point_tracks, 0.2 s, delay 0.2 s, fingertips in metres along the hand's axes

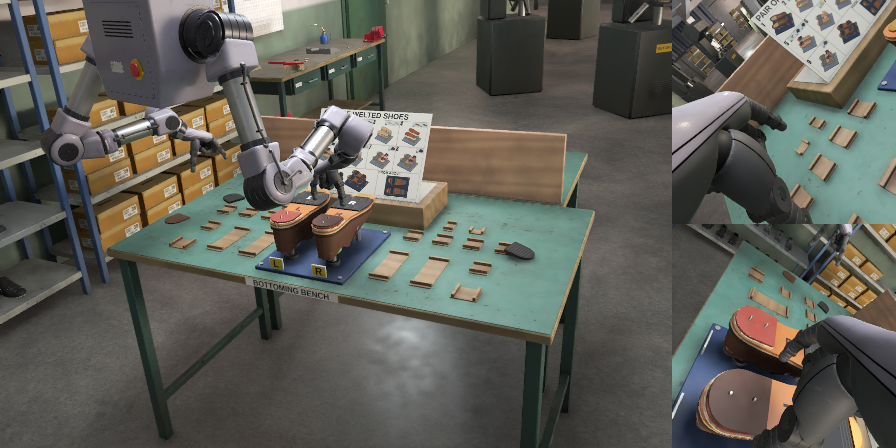R -18 -71 1752, 8 91 41, -72 -23 66, 55, tips 15 -1 124, 25 94 125, 5 43 74, -11 40 66, -27 38 59. L -416 -202 2081, 17 85 50, -77 43 -46, 71, tips 15 12 123, 26 -105 124, 5 -43 74, -11 -40 66, -27 -38 60. Base. Camera 837, -7 -91 -40
0: (324.9, 155.5, 1.703)
1: (338.4, 200.0, 1.727)
2: (319.0, 194.3, 1.777)
3 thumb: (0.015, -0.001, 0.124)
4 index: (0.025, 0.094, 0.125)
5 middle: (0.005, 0.043, 0.074)
6 ring: (-0.011, 0.040, 0.066)
7 little: (-0.027, 0.038, 0.059)
10: (197.5, 127.1, 2.020)
11: (195.5, 166.5, 2.059)
12: (219.7, 155.7, 2.102)
13 thumb: (0.015, 0.012, 0.123)
14 index: (0.026, -0.105, 0.124)
15 middle: (0.005, -0.043, 0.074)
16 ring: (-0.011, -0.040, 0.066)
17 little: (-0.027, -0.038, 0.060)
base: (0.000, 0.000, 0.000)

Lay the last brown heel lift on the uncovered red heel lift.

0: (326.5, 155.4, 1.696)
1: (338.3, 200.6, 1.720)
2: (321.8, 193.1, 1.776)
3 thumb: (0.015, -0.002, 0.124)
4 index: (0.025, 0.095, 0.125)
7 little: (-0.027, 0.037, 0.059)
10: (192.7, 133.3, 2.047)
11: (191.7, 171.1, 2.091)
12: (214.2, 163.1, 2.117)
13 thumb: (0.015, 0.004, 0.124)
14 index: (0.025, -0.093, 0.126)
15 middle: (0.005, -0.044, 0.074)
17 little: (-0.027, -0.038, 0.059)
